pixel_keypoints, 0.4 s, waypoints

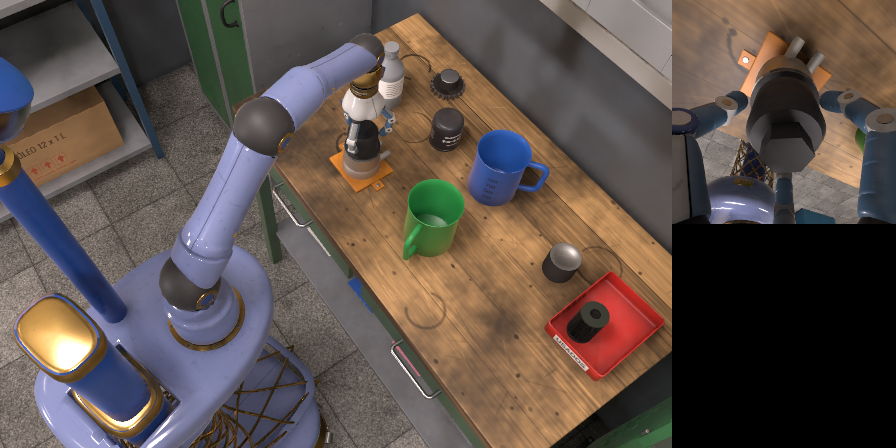R 60 -208 1461, 1 50 87, 59 70 -41, 77, tips 0 -46 146, 40 23 146, -40 24 147. Base. Camera 2178, 0 -49 -87

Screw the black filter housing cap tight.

R527312500506363488545365513t500500500i500500500m500500500 B500500500
